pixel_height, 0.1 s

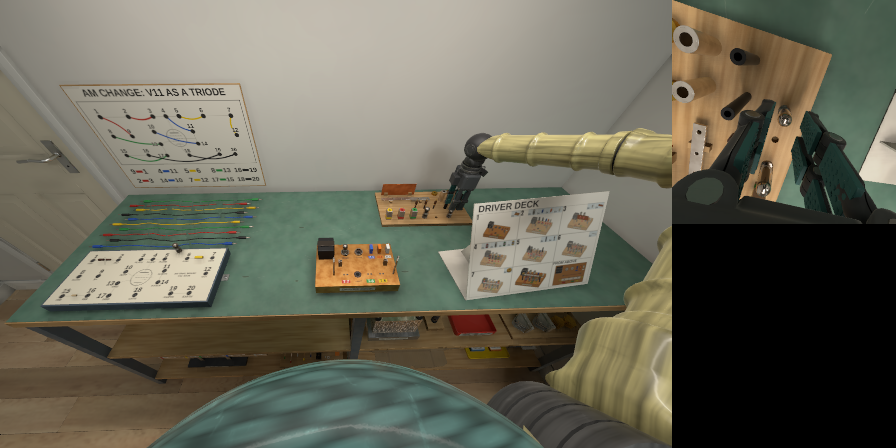R 464 591 708, 0 100 -1, 2 -1 -100, 30. Base. Camera 680, 0 71 71, 100 0 0

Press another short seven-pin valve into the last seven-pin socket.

R453204081500500500500 B500500500
